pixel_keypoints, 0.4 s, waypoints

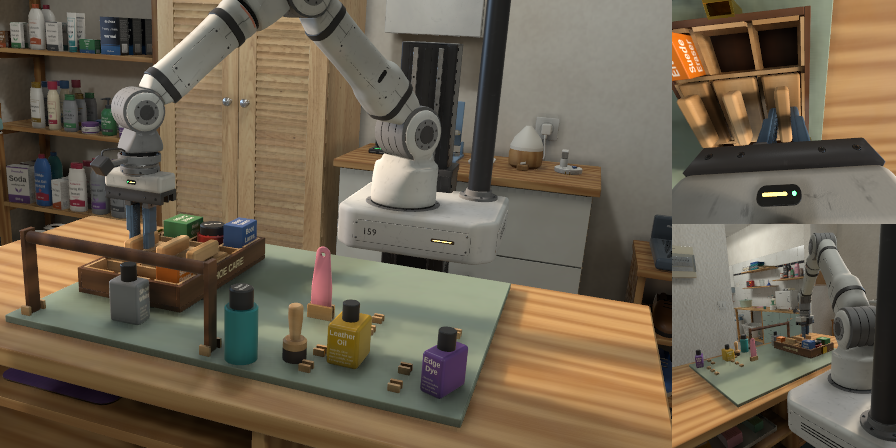R -335 27 1183, -5 96 27, -94 -14 32, 17. Base. Camera 440, 5 -96 -27

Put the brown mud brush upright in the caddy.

R305421500319526499295519502 B500500500
